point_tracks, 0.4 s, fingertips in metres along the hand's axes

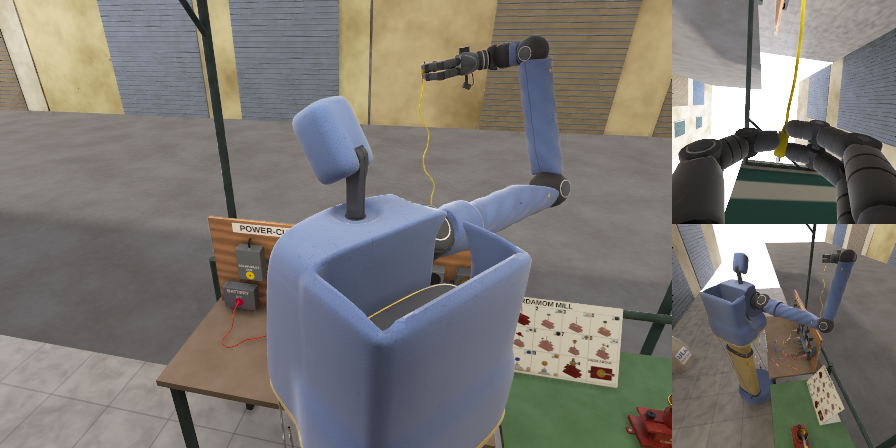R 285 -502 1342, -98 15 13, -5 46 -89, 5, tips 0 -16 158, 15 11 160, -15 12 161. Base. Camera 1197, -1 -89 -46
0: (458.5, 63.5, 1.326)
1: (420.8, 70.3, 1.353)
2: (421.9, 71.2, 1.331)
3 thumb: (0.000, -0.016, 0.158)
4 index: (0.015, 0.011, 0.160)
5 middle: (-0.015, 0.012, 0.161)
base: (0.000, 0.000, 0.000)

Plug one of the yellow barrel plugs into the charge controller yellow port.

0: (458.5, 63.5, 1.326)
1: (420.9, 70.4, 1.351)
2: (421.8, 71.1, 1.333)
3 thumb: (0.000, -0.008, 0.154)
4 index: (0.015, 0.002, 0.155)
5 middle: (-0.015, 0.002, 0.154)
